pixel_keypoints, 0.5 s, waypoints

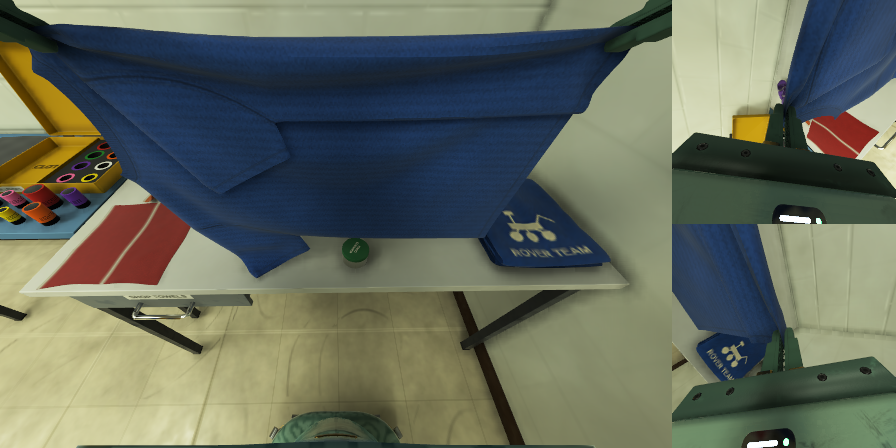R 309 -202 237, 0 -24 97, -1 -97 -24, 4. L -315 -199 233, -1 -23 97, 1 97 23, 5. Base. Head 0 49. Camera 1301, 0 -66 -75

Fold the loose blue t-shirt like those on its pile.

R914109650765249577769220584 L079106650223250576218219583 B500500500 E500500
